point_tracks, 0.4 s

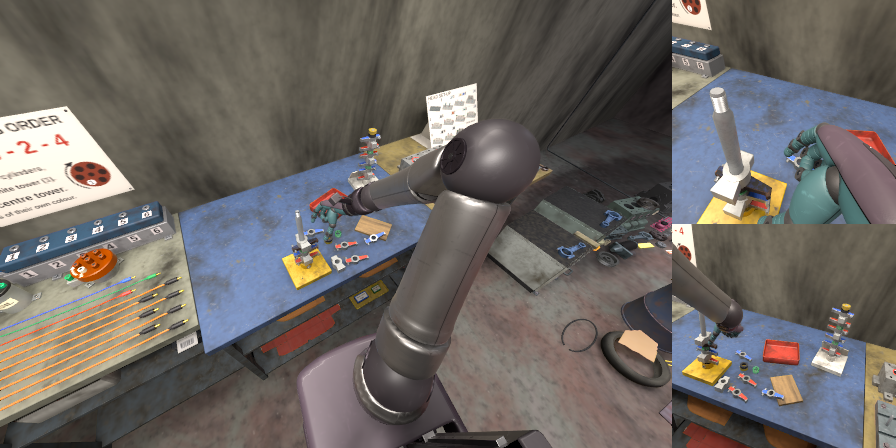R -53 13 781, -43 77 48, -50 -64 58, 51, tips 15 2 124, 15 92 126, 6 44 74, -10 40 66, -21 39 60. Base. Head -19 48. Camera 1638, 0 -66 -75
0: (334.4, 196.9, 0.724)
1: (323.9, 234.1, 0.761)
2: (313.9, 220.0, 0.802)
3: (0.015, 0.002, 0.124)
4: (0.015, 0.092, 0.126)
5: (0.006, 0.044, 0.074)
6: (-0.010, 0.040, 0.066)
7: (-0.021, 0.039, 0.060)
base: (0.000, 0.000, 0.000)
head: (-0.340, 0.843)

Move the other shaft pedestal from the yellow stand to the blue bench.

0: (316.4, 203.8, 0.703)
1: (306.5, 241.7, 0.739)
2: (297.1, 226.9, 0.780)
head: (-0.338, 0.843)
